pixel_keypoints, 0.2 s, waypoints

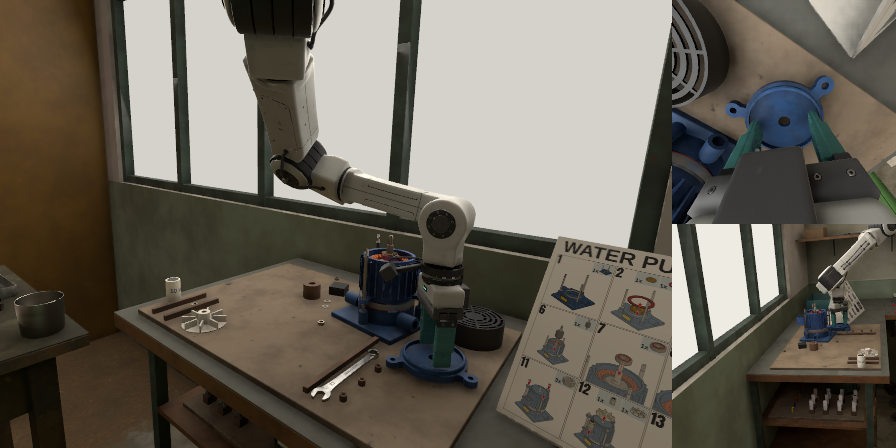R 171 214 652, -4 98 19, 5 20 -98, 67. Base. Camera 378, 4 -98 -20

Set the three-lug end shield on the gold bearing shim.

R603588502589668502605707502 B500500500
